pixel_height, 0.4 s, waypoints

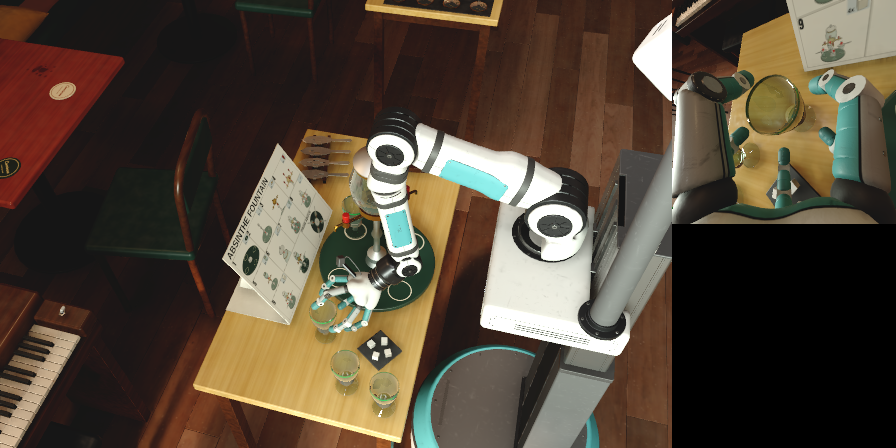R -79 1502 908, -74 64 -18, 63 77 15, 103, tips 0 -65 147, 55 -18 147, 34 46 146, -33 46 147, -54 -18 147. Base. Camera 1609, -4 78 62, 100 5 0

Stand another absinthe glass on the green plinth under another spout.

R327314095500499500499t500500500i500500500m500500500r500500500l499500500 B500500500
